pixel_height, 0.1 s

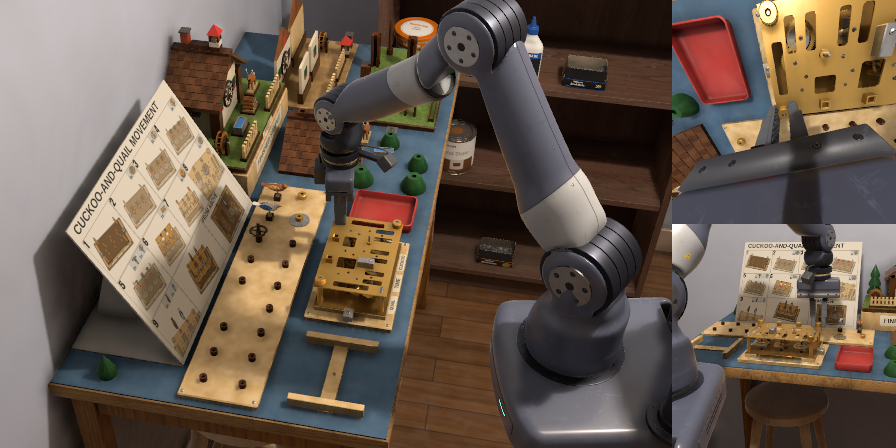R 14 1077 1274, 1 100 0, -5 0 -100, 16. Camera 1160, 0 65 76, 100 0 0

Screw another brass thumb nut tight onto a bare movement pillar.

R339213083500546500493
